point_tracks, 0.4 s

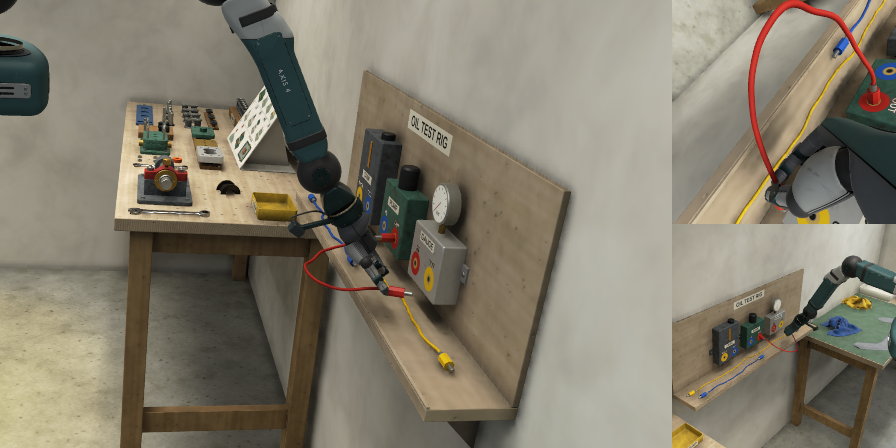R 84 111 1328, 49 83 -27, 22 18 96, 0, tips 15 38 124, 17 58 126, 7 45 63. Base. Camera 584, 13 -94 -32
0: (349.2, 229.3, 1.360)
1: (381.6, 285.5, 1.318)
2: (383.4, 286.6, 1.337)
3: (0.015, 0.038, 0.124)
4: (0.017, 0.058, 0.126)
5: (0.007, 0.045, 0.063)
base: (0.000, 0.000, 0.000)

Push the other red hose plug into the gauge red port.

0: (334.6, 217.6, 1.381)
1: (374.0, 268.2, 1.345)
2: (373.2, 270.7, 1.364)
3: (0.016, 0.046, 0.122)
4: (0.018, 0.049, 0.123)
5: (0.007, 0.044, 0.063)
